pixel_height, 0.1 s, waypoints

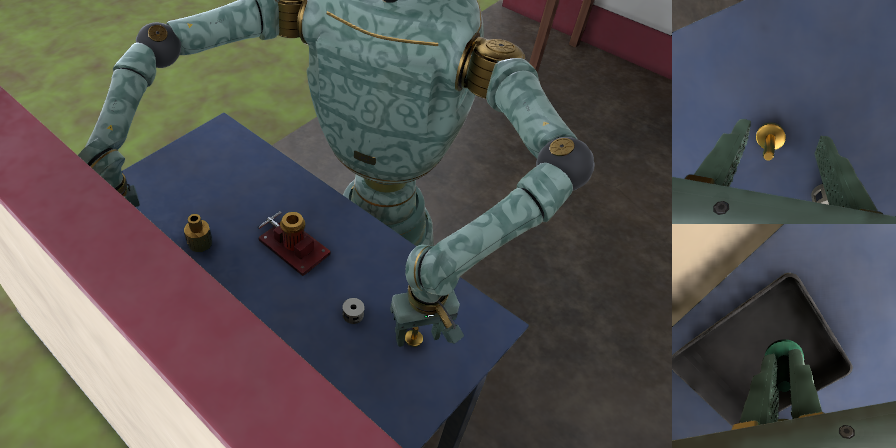R -453 1034 889, 0 100 1, -35 -1 94, 11. L 164 1018 616, -1 100 0, -98 -1 -22, 60. Base. Camera 1099, 1 75 66, 100 -1 0

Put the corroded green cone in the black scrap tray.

R128233053500499500497 L417334081 B500500500
